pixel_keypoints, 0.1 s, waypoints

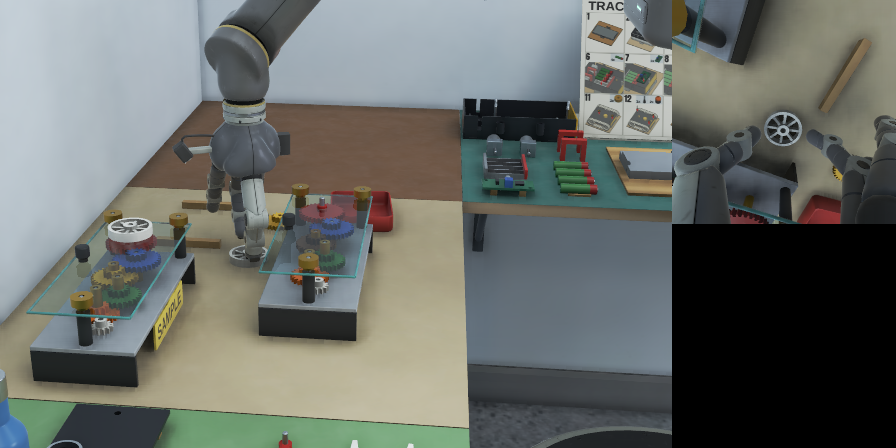R -131 16 1465, -1 93 37, -28 -36 89, 61, tips 0 -43 176, 30 117 163, 0 41 178, -30 117 163. Base. Camera 603, 1 -93 -37

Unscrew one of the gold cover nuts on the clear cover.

R409398500418530498405498501t500502500i500507495m500498500r500507495 B501500500
